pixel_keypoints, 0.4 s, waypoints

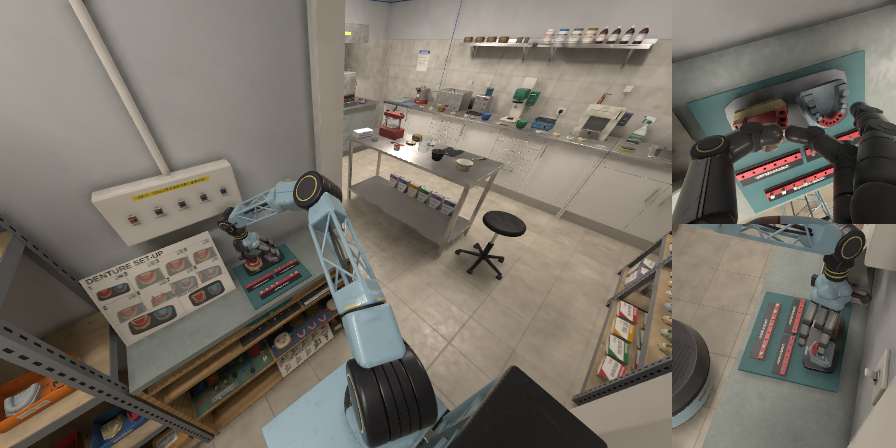R -396 167 1133, 14 66 74, 92 -36 14, 2, tips 0 -14 158, 30 95 176, 0 11 160, -30 95 176. Camera 915, 0 -77 -64

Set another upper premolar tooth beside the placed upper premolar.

R411526502420549502422547501t500504498i500500500m500495498r500501499
